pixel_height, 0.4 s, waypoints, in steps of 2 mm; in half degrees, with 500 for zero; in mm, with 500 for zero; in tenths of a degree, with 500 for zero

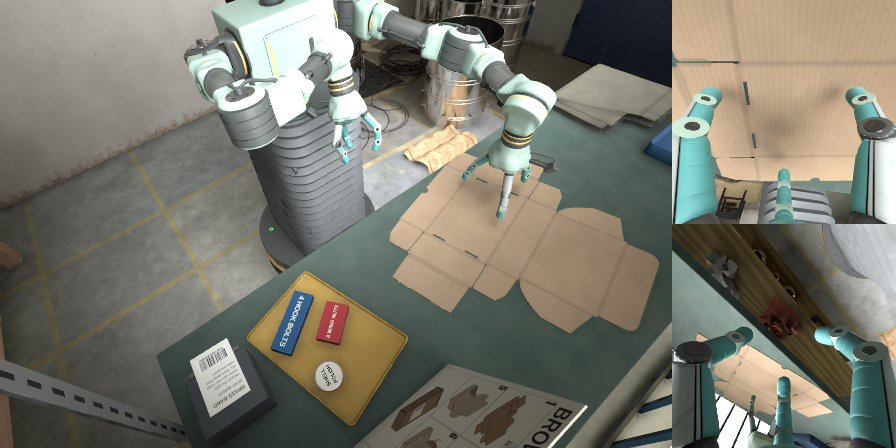R -6 601 714, 16 95 -26, 60 12 79, 79, tips 0 -48 147, 41 24 146, -41 24 146. L 339 675 611, 0 100 0, -16 0 -99, 142, tips 0 82 147, 71 -41 147, -71 -41 147. Base. Camera 1503, -8 78 61, 100 10 0

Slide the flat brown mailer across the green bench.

R356153442495494498499t500500500i500501500m500501500 L490198394500500500500 B500500500
